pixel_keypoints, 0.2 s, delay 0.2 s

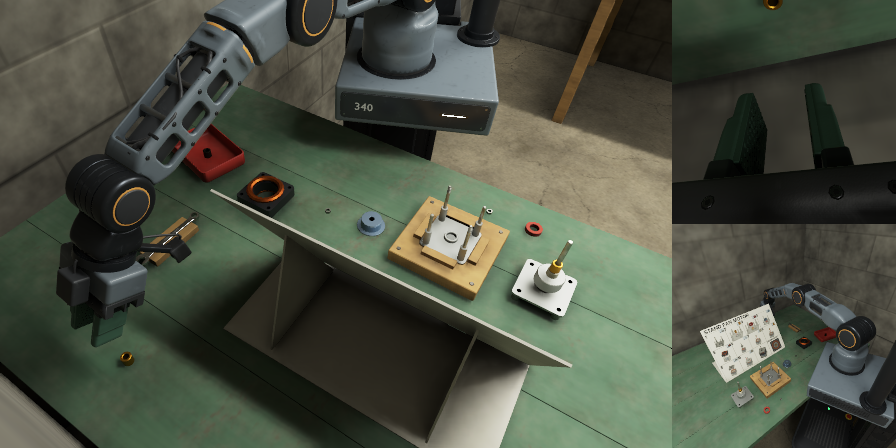R -306 128 619, -29 87 41, 80 45 -39, 32. Base. Camera 1465, 1 -67 -74

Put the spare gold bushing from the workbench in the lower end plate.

R292587599271676590294706593 B500500500
